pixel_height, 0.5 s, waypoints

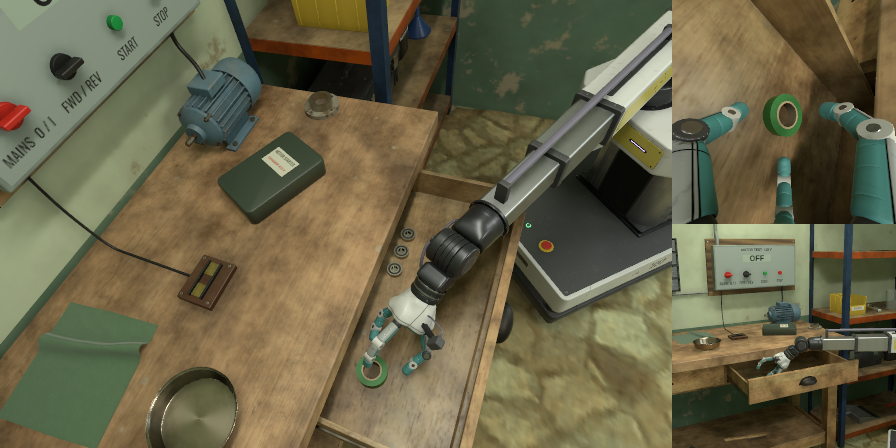R -33 840 270, -56 66 -50, -82 -38 43, 89, tips 0 -53 147, 45 26 146, -45 26 146. Camera 882, -12 81 57, 99 15 0

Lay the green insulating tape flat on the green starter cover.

R367370032504500495499t500500500i500501501m500501501
